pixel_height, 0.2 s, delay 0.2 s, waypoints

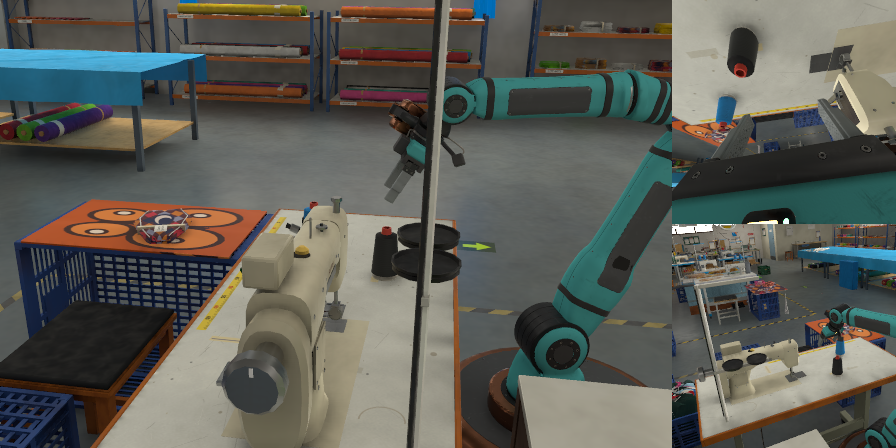R 124 403 1362, -50 86 4, -6 1 -100, 90. Camera 640, 0 33 94, 100 -1 0

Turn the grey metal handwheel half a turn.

R380173297496500488500
